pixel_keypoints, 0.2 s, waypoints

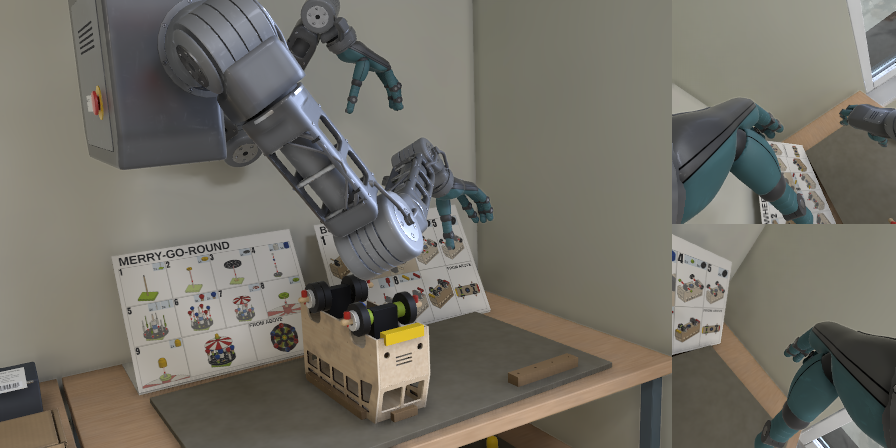R 264 13 1405, 32 89 33, 60 -46 65, 96, tips 15 -12 123, 21 105 125, 4 106 125, -13 107 121. L 81 -247 1436, 6 98 19, -89 14 -44, 96, tips 15 12 123, 21 -106 124, 4 -106 125, -13 -107 122. Base. Camera 589, -6 -98 -19

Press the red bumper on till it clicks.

done
